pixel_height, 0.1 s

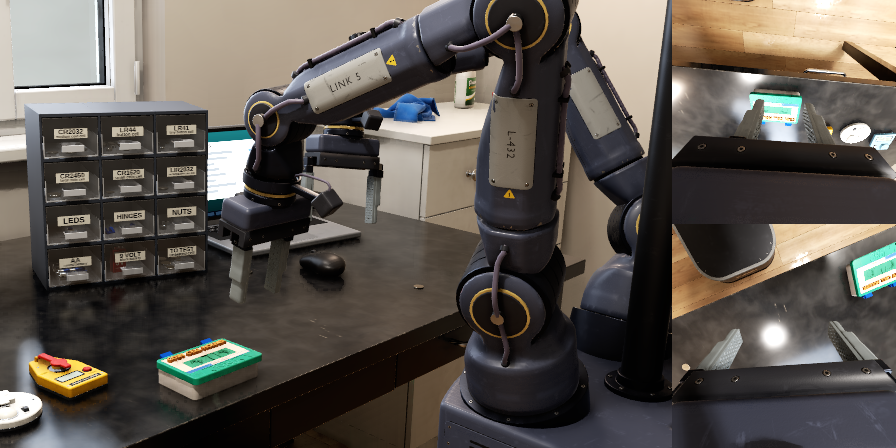R 18 321 1323, -1 98 -22, -84 -13 -52, 110. L -87 350 1043, -13 98 12, -67 0 -75, 49. Camera 516, 1 25 97, 100 -4 0

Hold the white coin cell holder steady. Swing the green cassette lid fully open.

R329226179487515499500 L251308132507500509477
